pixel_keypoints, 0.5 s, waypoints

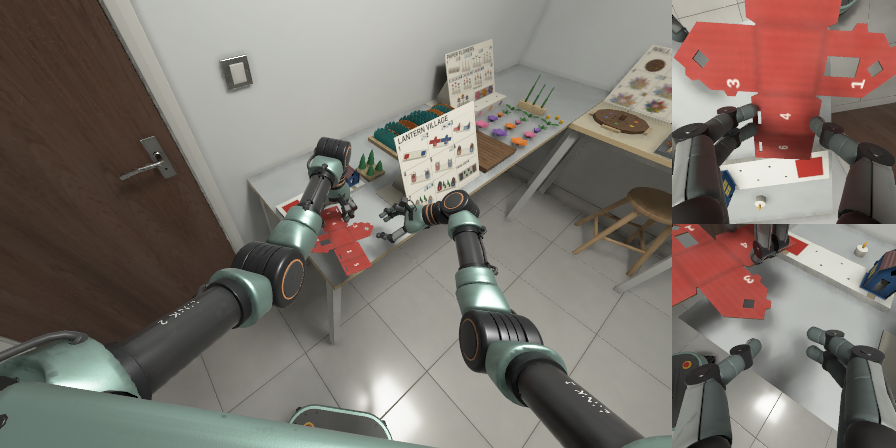R 147 6 803, -67 19 72, 31 -81 50, 50, tips 0 -34 146, 12 33 147, -12 33 146. L -6 -12 782, 0 64 77, -92 30 -25, 56, tips 0 36 142, 12 -37 143, -12 -37 143. Base. Camera 714, 0 -64 -77

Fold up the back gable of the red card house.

R577505550542530543546500546t500500500i500499500m500499500 L497468552489511549505503543t500493498i500506499m500506499 B500500500
